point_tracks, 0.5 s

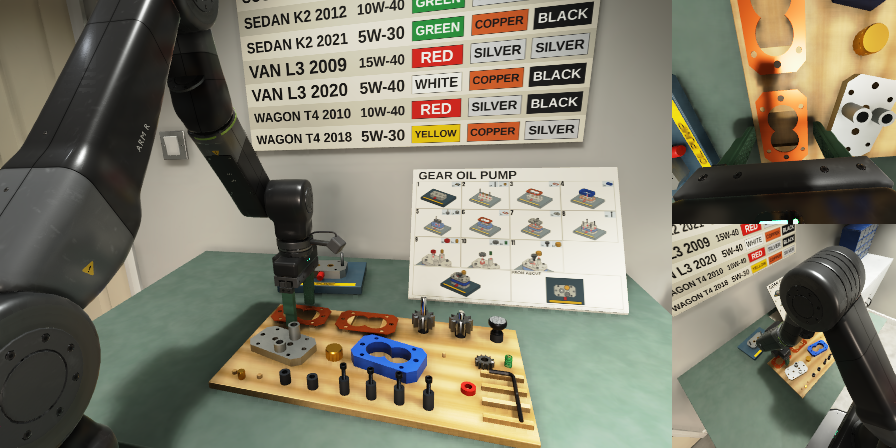R -70 170 777, 5 96 28, -30 28 -91, 82. Base. Camera 410, -5 -96 -28
0: (295.1, 251.6, 0.744)
1: (309.1, 296.3, 0.823)
2: (289.6, 320.8, 0.731)
base: (0.000, 0.000, 0.000)

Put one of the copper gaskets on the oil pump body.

0: (295.0, 252.8, 0.744)
1: (307.3, 299.4, 0.815)
2: (291.7, 319.2, 0.741)
